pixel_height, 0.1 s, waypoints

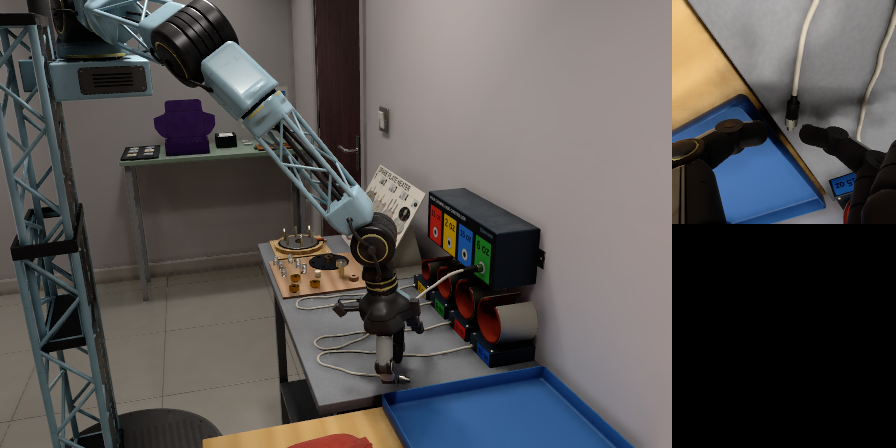R 103 635 1002, 15 99 3, 27 -7 96, 32, tips 0 -29 158, 30 125 157, 0 26 160, -30 125 157. Camera 668, -1 32 95, 100 2 0

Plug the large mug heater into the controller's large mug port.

R387368023499494501499t500500500i500499500m500499500r500500500
